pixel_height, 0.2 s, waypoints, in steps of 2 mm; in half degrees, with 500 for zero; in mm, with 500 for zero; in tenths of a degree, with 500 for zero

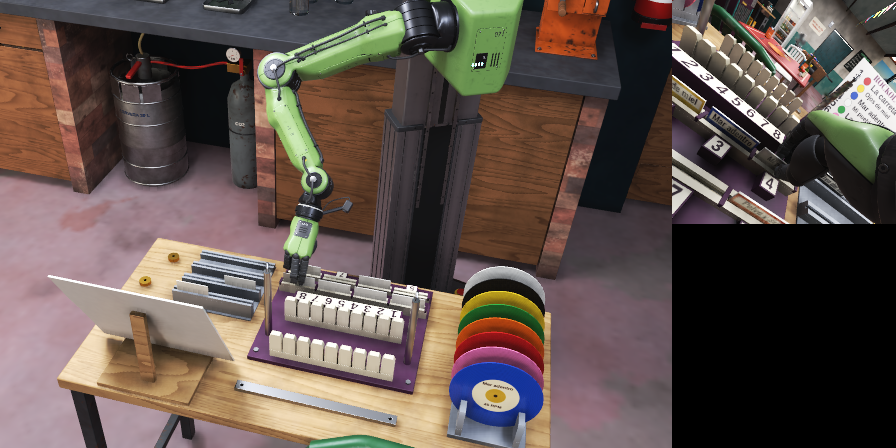R -40 1120 1265, -14 98 -10, -22 -13 -97, 1, tips 15 39 124, 23 55 125, 7 56 125, -10 43 56. Base. Camera 1956, 2 60 80, 100 -4 0

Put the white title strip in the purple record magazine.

R298276418500500500508t500494500i500505500m500505500r500499502 B500500500
